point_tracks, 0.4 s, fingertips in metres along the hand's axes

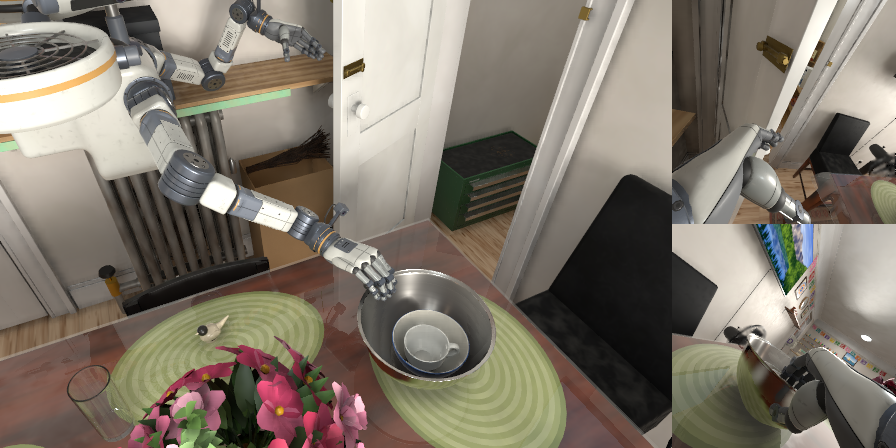R 97 136 924, 50 84 20, 61 -18 -77, 31, tips 15 24 124, 21 70 125, 4 70 125, -12 70 121, -27 72 109. L -92 -493 1283, 46 87 -18, -82 34 -47, 96, tips 15 12 123, 21 -106 124, 4 -106 125, -13 -107 122, -28 -104 102. Camera 807, 0 -76 -65
0: (352.8, 240.2, 0.900)
1: (373.0, 288.7, 0.943)
2: (389.7, 287.1, 0.904)
3 thumb: (0.015, 0.024, 0.124)
4 index: (0.021, 0.070, 0.125)
5 middle: (0.004, 0.070, 0.125)
6 ring: (-0.012, 0.070, 0.121)
7 little: (-0.027, 0.072, 0.109)
10: (285.1, 21.2, 1.304)
11: (286.1, 56.9, 1.256)
12: (320.0, 50.5, 1.310)
13 thumb: (0.015, 0.012, 0.123)
14 index: (0.021, -0.106, 0.124)
15 middle: (0.004, -0.106, 0.125)
16 ring: (-0.013, -0.107, 0.122)
17 little: (-0.028, -0.104, 0.102)

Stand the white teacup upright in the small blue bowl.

0: (344.7, 222.4, 0.886)
1: (362.6, 273.3, 0.938)
2: (388.2, 268.7, 0.876)
3 thumb: (0.015, 0.005, 0.124)
4 index: (0.021, 0.088, 0.125)
5 middle: (0.004, 0.088, 0.125)
6 ring: (-0.013, 0.087, 0.121)
7 little: (-0.028, 0.090, 0.109)
10: (285.0, 21.3, 1.305)
11: (286.1, 57.0, 1.256)
12: (319.9, 50.5, 1.310)
